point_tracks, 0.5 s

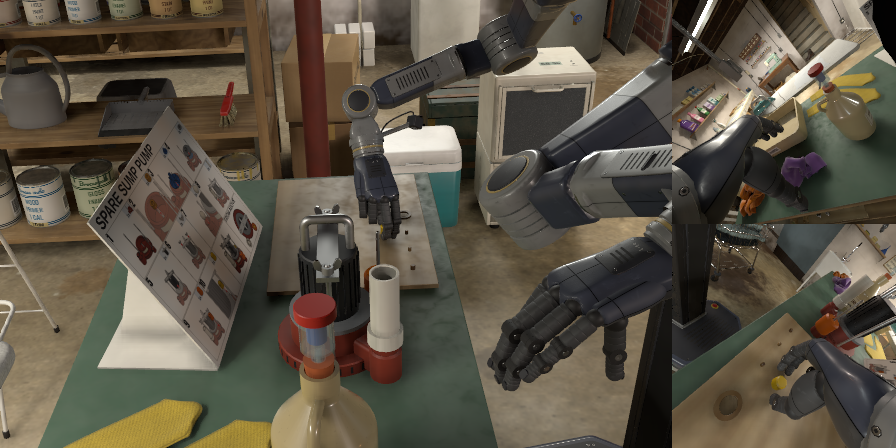R 94 4 1477, 5 86 51, 21 49 -84, 36, tips 15 21 125, 23 72 125, 6 73 125, -10 40 66, -21 39 60. L 203 129 699, -20 90 38, 96 10 26, 96, tips 15 12 123, 21 -106 124, 4 -106 125, -13 -107 122, -28 -104 102. Base. Camera 789, -5 -86 -51
0: (383.3, 169.2, 1.416)
1: (380.4, 218.0, 1.501)
2: (388.1, 232.4, 1.453)
3: (0.015, 0.021, 0.125)
4: (0.023, 0.072, 0.125)
5: (0.006, 0.073, 0.125)
6: (-0.010, 0.040, 0.066)
7: (-0.021, 0.039, 0.060)
10: (601.9, 246.8, 0.653)
11: (613.7, 367.8, 0.714)
12: (500.7, 361.2, 0.684)
13: (0.015, 0.012, 0.123)
14: (0.021, -0.106, 0.124)
15: (0.004, -0.106, 0.125)
16: (-0.013, -0.107, 0.122)
17: (-0.028, -0.104, 0.102)
base: (0.000, 0.000, 0.000)

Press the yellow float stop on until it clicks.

0: (383.3, 169.2, 1.416)
1: (381.6, 220.3, 1.493)
2: (386.8, 229.9, 1.461)
3: (0.015, 0.032, 0.125)
4: (0.023, 0.062, 0.125)
5: (0.006, 0.064, 0.125)
7: (-0.021, 0.040, 0.060)
10: (602.0, 246.8, 0.653)
11: (613.7, 367.7, 0.714)
12: (500.7, 361.1, 0.684)
base: (0.000, 0.000, 0.001)
